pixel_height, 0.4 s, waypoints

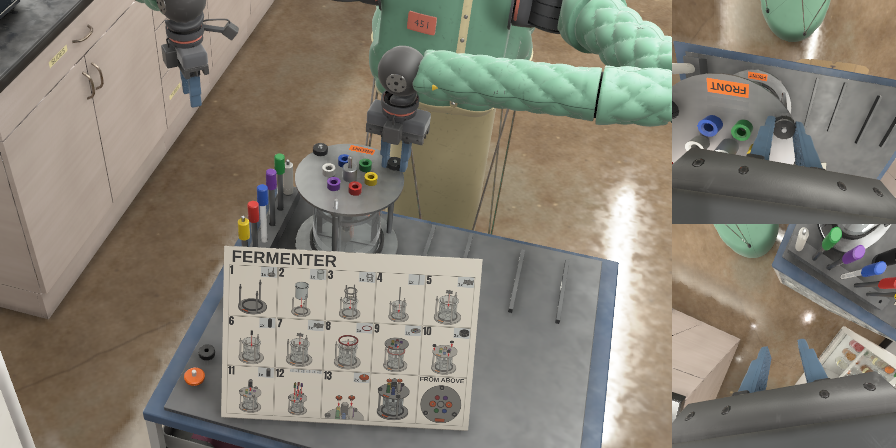R -257 1015 1453, 0 100 0, 41 0 -91, 39. L 140 1094 1351, 0 100 0, 94 0 -35, 26. Base. Camera 1304, 2 68 73, 100 -2 0

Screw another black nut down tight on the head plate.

R191093290500500500500 L394161210500596500474 B500500500
